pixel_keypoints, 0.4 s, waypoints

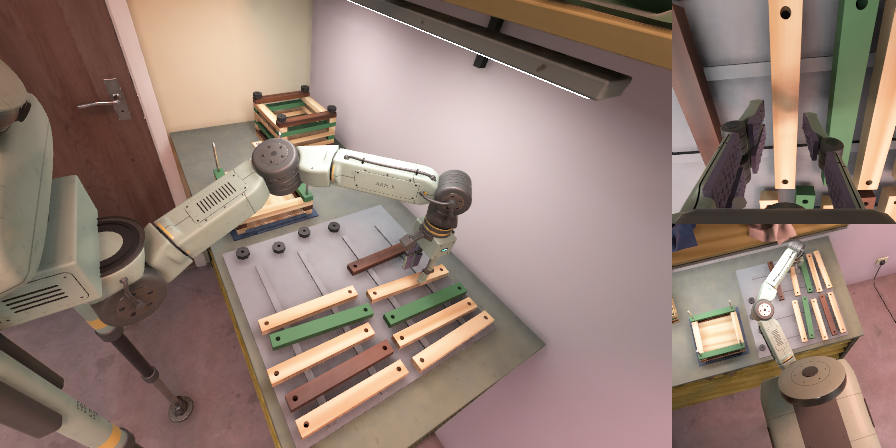R 204 114 776, -11 71 69, 41 67 -63, 37. Base. Camera 674, 10 -72 -69

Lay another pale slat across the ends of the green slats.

R590537544569569539582595541 B500500500
